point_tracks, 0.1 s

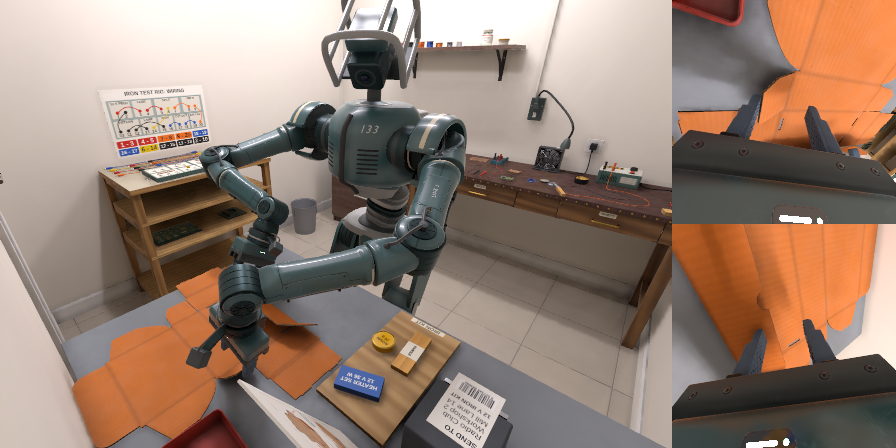R -236 159 801, -39 92 -5, -54 -27 -79, 49. L -187 251 625, -22 73 64, -70 -57 42, 58. Base. Camera 551, 0 -90 -44
0: (257.5, 243.1, 0.807)
1: (248.4, 290.3, 0.828)
2: (226.3, 287.1, 0.774)
10: (238.1, 321.2, 0.547)
11: (224.5, 340.7, 0.641)
12: (248.5, 371.4, 0.608)
base: (0.000, 0.000, 0.000)

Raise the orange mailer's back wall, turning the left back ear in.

0: (257.8, 245.4, 0.810)
1: (249.4, 292.3, 0.833)
2: (227.0, 289.6, 0.778)
10: (222.6, 312.4, 0.555)
11: (219.3, 339.5, 0.647)
12: (242.1, 365.4, 0.609)
